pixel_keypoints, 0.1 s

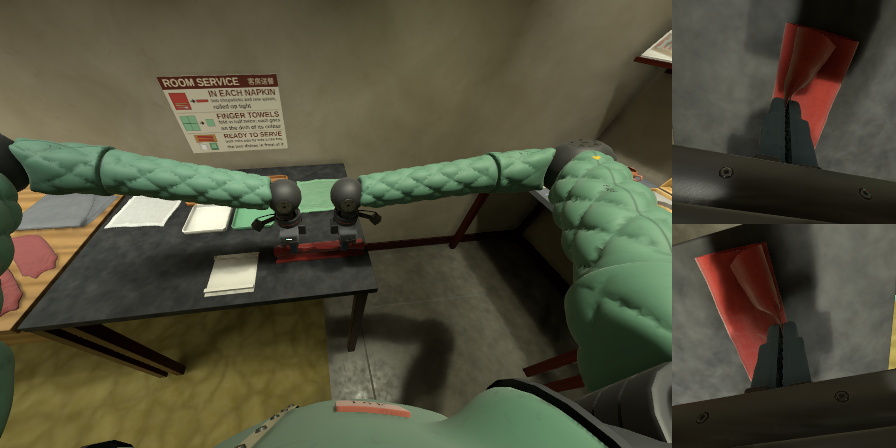R 26 70 723, -1 69 72, 12 72 -69, 2. L -133 76 715, -1 70 72, -12 -71 69, 2. Base. Head -7 46. Camera 1436, 1 -69 -72

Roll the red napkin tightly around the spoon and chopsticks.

R510499479508533486509545476 L452502480458536487458548477 B500500500 E500500
